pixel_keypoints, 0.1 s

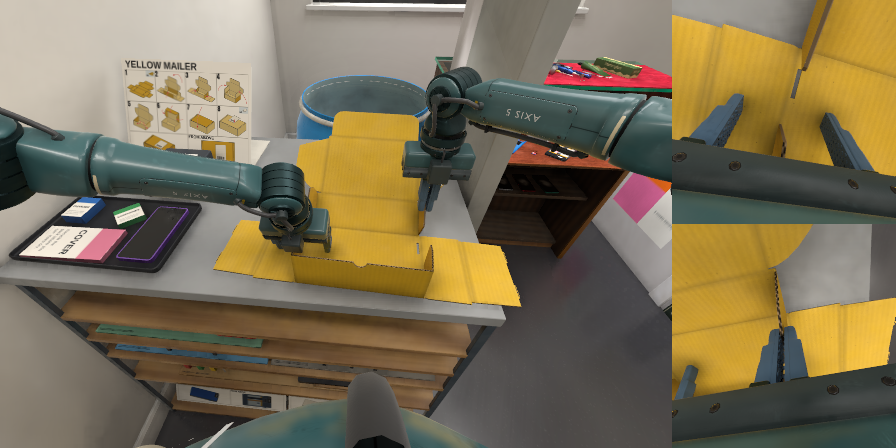R 174 -39 575, 1 72 69, 99 7 -9, 4. L -65 41 593, 4 41 91, 99 7 -8, 85. Base. Head 6 43. Camera 1301, 0 -73 -68

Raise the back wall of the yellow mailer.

R602401477580484478595485478 L457497518493538516440532513 B500500500 E500500
